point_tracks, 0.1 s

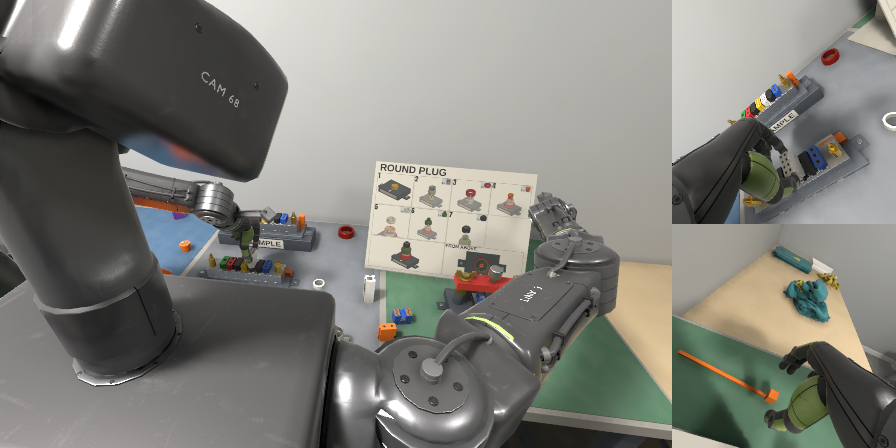R 567 132 804, 3 73 68, 96 16 -22, 61, tips 15 9 124, 24 84 126, 6 85 126, -10 40 66, -21 39 59. L -214 71 811, -3 84 54, -13 53 -84, 19, tips 16 -23 124, 15 -70 125, 7 -45 63, -10 -43 56, -22 -41 51. Base. Camera 1463, 2 -85 -52
0: (584.5, 242.4, 0.722)
1: (543.0, 272.3, 0.812)
2: (578.9, 278.6, 0.795)
3: (0.015, 0.009, 0.124)
4: (0.024, 0.084, 0.126)
5: (0.006, 0.085, 0.126)
6: (-0.010, 0.040, 0.066)
7: (-0.021, 0.039, 0.059)
10: (244.9, 210.2, 0.747)
11: (247.8, 255.9, 0.795)
12: (253.2, 246.6, 0.827)
13: (0.016, -0.023, 0.124)
14: (0.015, -0.070, 0.125)
15: (0.007, -0.045, 0.063)
16: (-0.010, -0.043, 0.056)
17: (-0.022, -0.041, 0.051)
base: (0.000, 0.000, 0.000)

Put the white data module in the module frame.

0: (583.8, 243.0, 0.723)
1: (546.8, 273.6, 0.811)
2: (573.7, 278.3, 0.798)
3: (0.015, 0.020, 0.124)
4: (0.024, 0.073, 0.126)
5: (0.006, 0.073, 0.126)
7: (-0.021, 0.039, 0.060)
10: (245.4, 213.8, 0.752)
11: (249.4, 257.1, 0.807)
12: (252.7, 251.4, 0.827)
13: (0.017, -0.034, 0.122)
14: (0.017, -0.060, 0.123)
16: (-0.011, -0.043, 0.056)
17: (-0.021, -0.041, 0.052)
